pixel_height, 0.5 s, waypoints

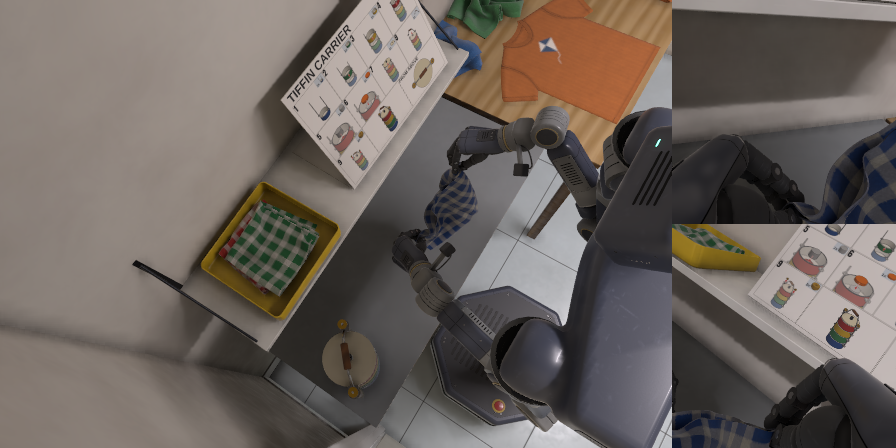R 152 1121 541, -29 95 -11, -91 -24 34, 0, tips 15 43 126, 25 53 126, 8 53 126, -10 43 56, -22 42 51. L 51 1273 419, 31 75 58, 84 7 -53, 0, tips 15 -38 126, 25 -52 126, 7 -52 126, -10 -43 56, -22 -42 51. Base. Camera 1484, -12 93 34, 99 13 0

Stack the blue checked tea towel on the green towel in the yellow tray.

R510154261502504475500t503525490i496488495m497489494r500500500l501499501 L458238242460542532500t502476490i495512495m498511494r500500500l500500500 B500500500
